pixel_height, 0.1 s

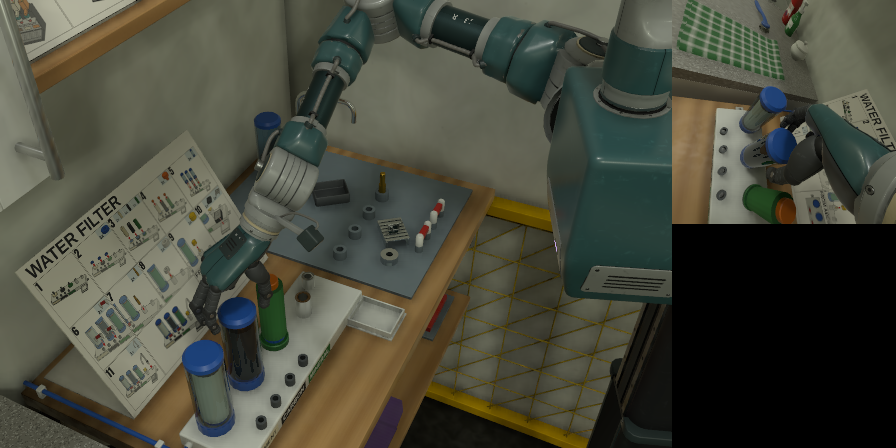R -158 776 734, 1 100 1, -86 1 -51, 68, tips 15 5 124, 24 88 125, 6 88 125, -10 40 65, -22 40 58. Base. Camera 962, -1 64 77, 100 2 0

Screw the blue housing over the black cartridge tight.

R235311187498470500499t499499500i500500500m500500500r500500501l501500501
